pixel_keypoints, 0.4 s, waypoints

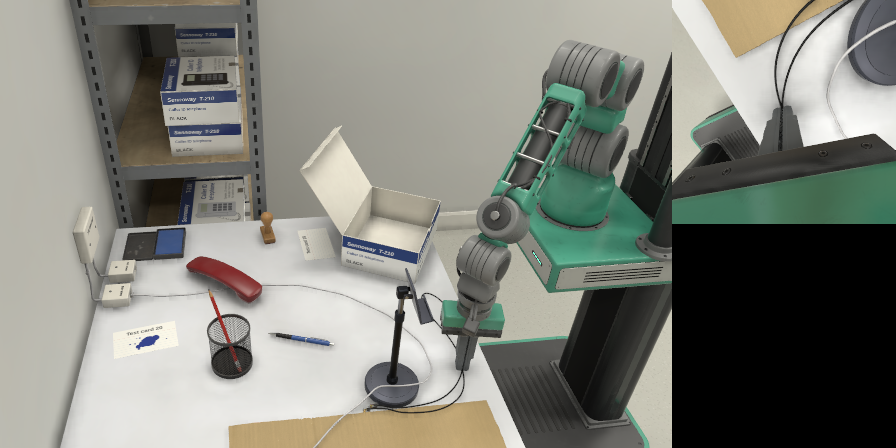R 253 277 1225, -3 82 58, -100 -6 4, 2. Camera 936, 3 -82 -58

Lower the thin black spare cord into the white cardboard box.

R637617482631686483623685483
